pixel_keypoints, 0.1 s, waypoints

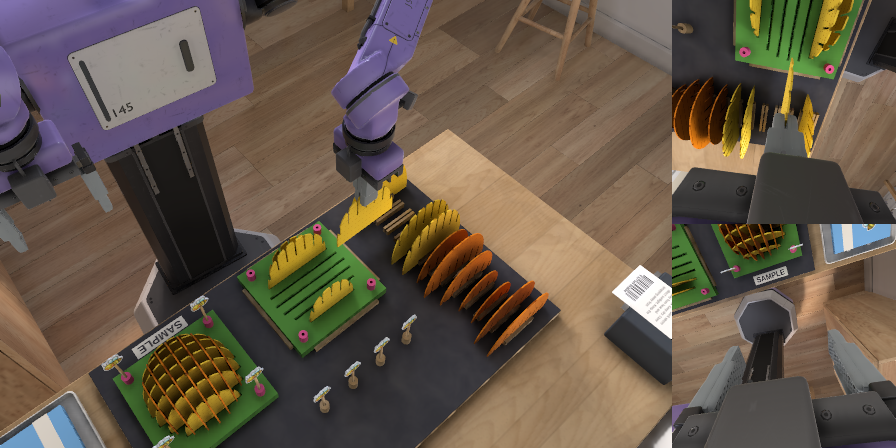R -332 -8 671, 1 57 82, -83 46 -31, 94. L 46 -46 851, 2 56 83, -64 -63 44, 1. Base. Camera 847, -1 -57 -82

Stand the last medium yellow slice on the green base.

R178389501 L494452439492522444499534446 B500500500
